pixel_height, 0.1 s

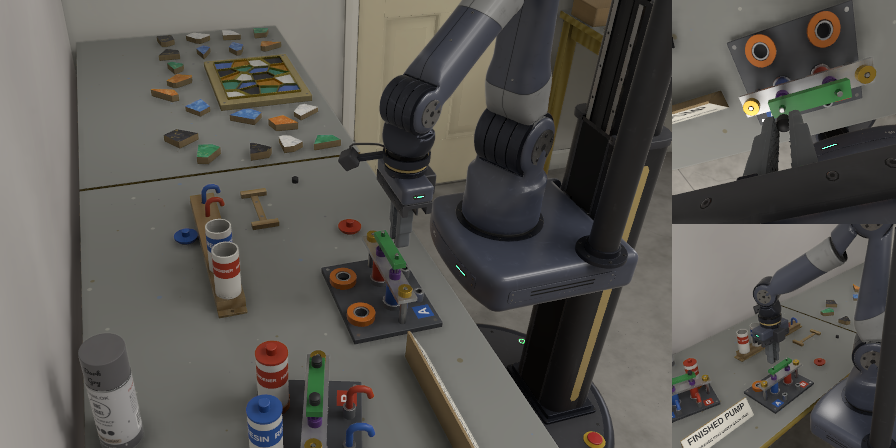R 113 655 909, 0 100 0, -29 0 96, 13. Base. Camera 808, 1 57 82, 100 -2 0

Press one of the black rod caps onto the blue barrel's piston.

R398234153500500500494 B500500500
